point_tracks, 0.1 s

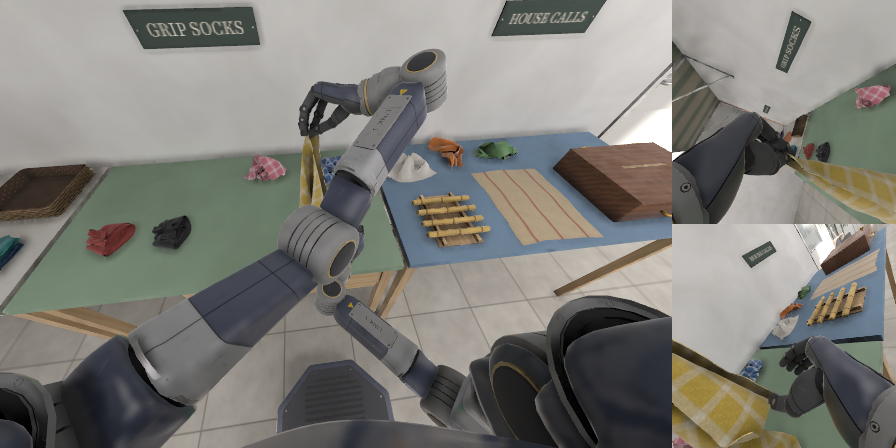R 15 4 680, -36 -56 75, 93 -29 23, 44, tips 15 17 125, 21 76 125, 4 77 126, -12 77 121, -28 79 109. L -52 -202 491, -62 55 57, 63 78 -7, 0, tips 12 -46 123, 21 -50 126, 4 -52 126, -13 -47 122, -28 -49 109. Base. Camera 1493, 0 -61 -79
0: (356.9, 249.7, 0.591)
1: (329.9, 227.3, 0.673)
2: (349.4, 221.1, 0.688)
3: (0.015, 0.017, 0.125)
4: (0.021, 0.076, 0.125)
5: (0.004, 0.077, 0.126)
6: (-0.012, 0.077, 0.121)
7: (-0.028, 0.079, 0.109)
10: (346.4, 81.4, 0.423)
11: (314.0, 134.4, 0.491)
12: (308.4, 127.6, 0.492)
13: (0.012, -0.046, 0.123)
14: (0.021, -0.050, 0.126)
15: (0.004, -0.052, 0.126)
16: (-0.013, -0.047, 0.122)
17: (-0.028, -0.049, 0.109)
base: (0.000, 0.000, 0.000)

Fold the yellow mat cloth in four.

0: (356.5, 247.5, 0.599)
1: (329.8, 225.7, 0.682)
2: (349.2, 219.5, 0.696)
3: (0.015, 0.017, 0.124)
4: (0.021, 0.076, 0.126)
5: (0.004, 0.076, 0.125)
6: (-0.013, 0.076, 0.122)
7: (-0.027, 0.079, 0.109)
13: (0.019, -0.075, 0.108)
14: (0.019, -0.030, 0.116)
15: (0.005, -0.041, 0.121)
